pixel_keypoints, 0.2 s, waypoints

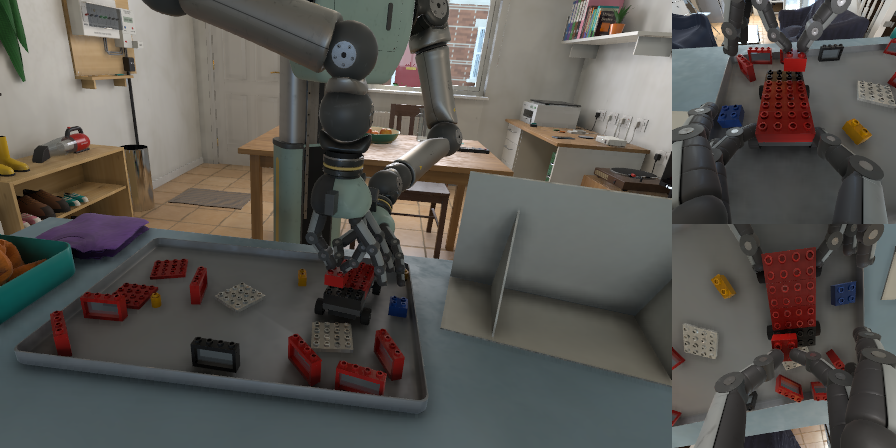R 1 61 644, -6 92 38, 95 17 -26, 6, tips 0 -9 145, 23 83 143, 0 14 147, -23 80 144. L 46 82 762, -28 71 -64, -95 -11 30, 58, tips 0 40 145, 23 -79 144, 0 -35 146, -23 -79 144. Base. Camera 410, 6 -92 -38

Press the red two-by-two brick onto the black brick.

R504451501494554500505557502t500505498i500500500m500492497r500501500 L537497501508560498539566504t500481496i500501500m500528493r500501500 B500500500
